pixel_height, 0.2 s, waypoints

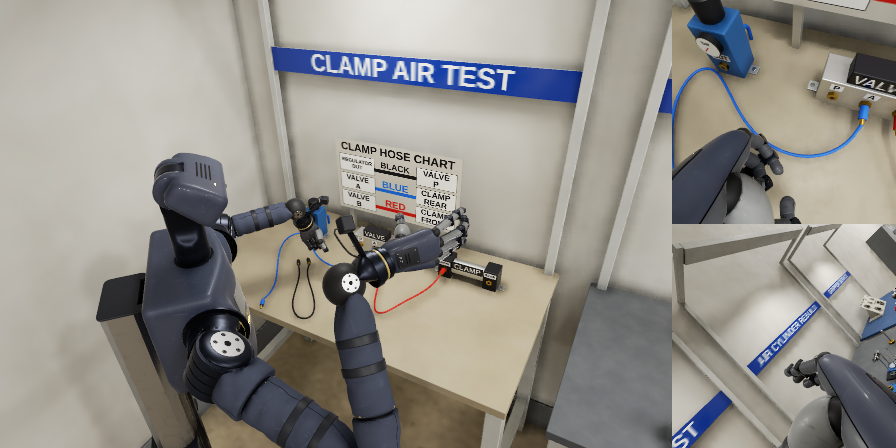R 137 502 778, 37 3 93, 91 -20 -35, 96, tips 15 -12 123, 21 106 124, 4 106 125, -13 107 122, -28 104 102. L -111 1046 1428, 46 80 -39, 11 -49 -87, 14, tips 17 -27 106, 17 -67 108, 7 -43 74, -10 -40 66, -22 -39 59. Base. Camera 1150, -4 54 84, 100 8 0

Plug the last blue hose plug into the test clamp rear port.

R429215648500500500500 L316255104509530500501t500500500i499499500m500500500r500500500l500499499 B500500500
